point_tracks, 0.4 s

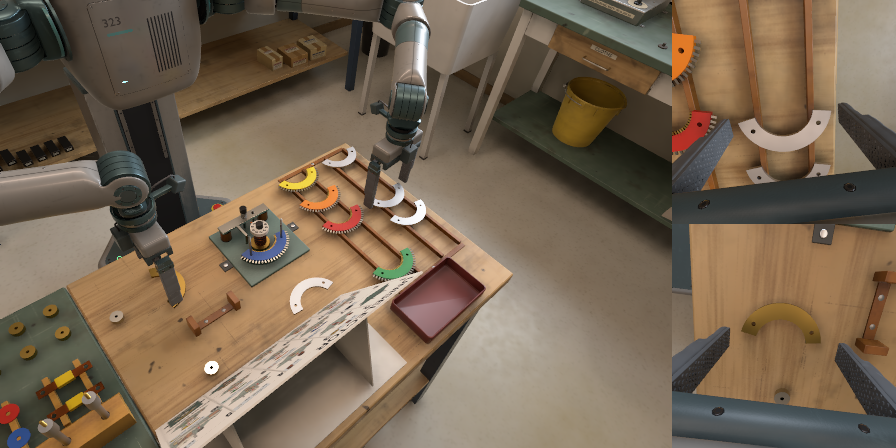R -352 99 889, -9 65 75, 65 61 -45, 128. L 128 -88 1135, -9 65 76, 69 -51 51, 128. Base. Camera 821, 9 -65 -76
0: (143.1, 235.0, 0.798)
1: (140.7, 249.3, 0.922)
2: (175.6, 298.9, 0.855)
10: (394.5, 152.0, 1.044)
11: (403.7, 175.1, 1.173)
12: (366.5, 202.5, 1.097)
base: (0.000, 0.000, 0.000)

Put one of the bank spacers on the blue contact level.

0: (142.9, 235.1, 0.798)
1: (140.6, 249.3, 0.922)
2: (175.4, 298.9, 0.855)
10: (393.7, 154.1, 1.049)
11: (403.0, 176.9, 1.178)
12: (366.0, 204.3, 1.102)
